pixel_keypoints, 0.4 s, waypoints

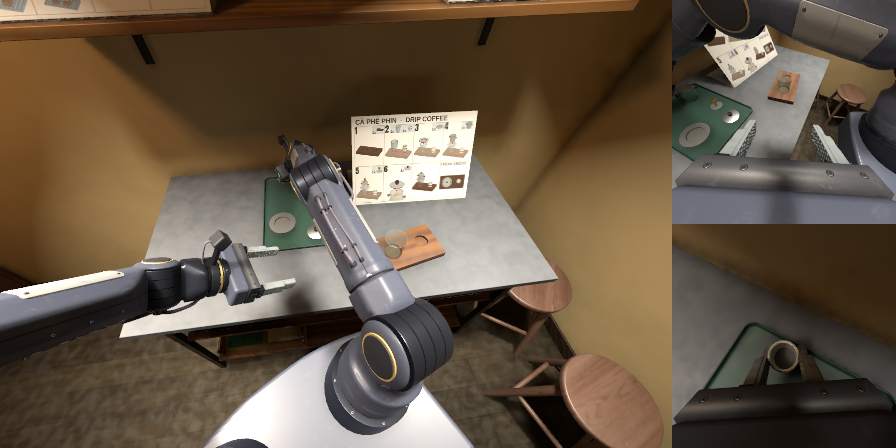R -191 -180 1053, -37 16 91, 75 -53 40, 38. L -119 92 591, 74 -2 68, 50 69 -52, 79. Base. Camera 764, 0 -61 -80

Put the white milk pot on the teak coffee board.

R459394442447418450457409446 L387574500
